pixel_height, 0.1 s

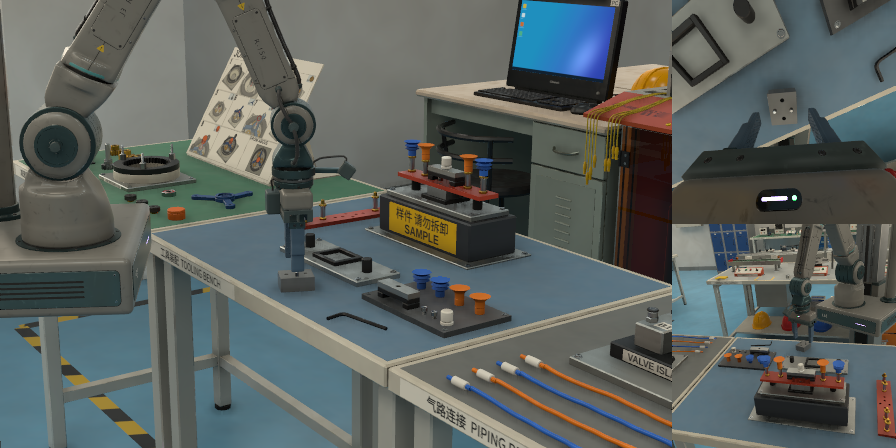R -70 538 1750, 0 100 0, 16 0 -99, 68. Base. Camera 591, 0 27 96, 100 0 0

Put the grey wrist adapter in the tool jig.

R294266035 B500500500
